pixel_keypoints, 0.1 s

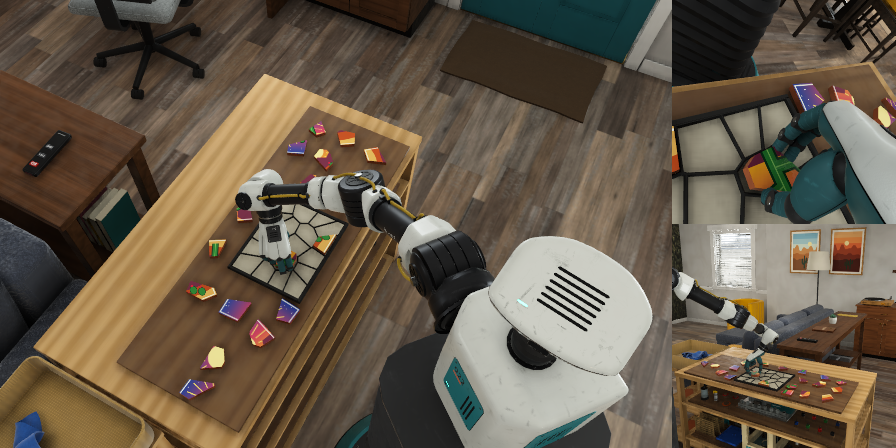R -134 94 1579, 3 50 86, 17 85 -50, 34, tips 15 19 124, 24 70 126, 6 67 125, -10 42 56, -22 41 51. Base. Camera 1428, 2 -54 -84

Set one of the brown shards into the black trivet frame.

R443522504448544502450564507t501513497i499493498m500495498r500500500l500500500 B500500500
